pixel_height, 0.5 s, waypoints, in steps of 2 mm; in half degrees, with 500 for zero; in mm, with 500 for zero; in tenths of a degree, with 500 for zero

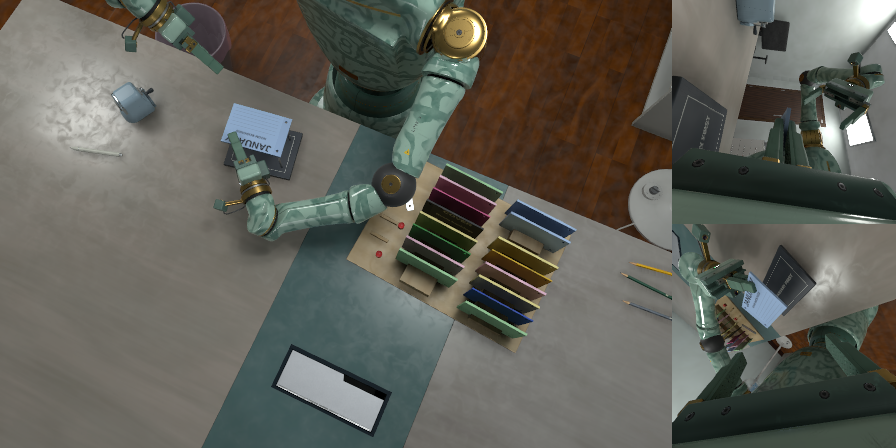R -297 1006 646, 58 77 -26, -46 57 68, 110. L -258 1117 509, -39 -5 92, 11 -99 -1, 4. Base. Camera 1991, -2 96 26, 100 2 0

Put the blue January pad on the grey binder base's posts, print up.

R207058493 L234140430500500500496 B500500500
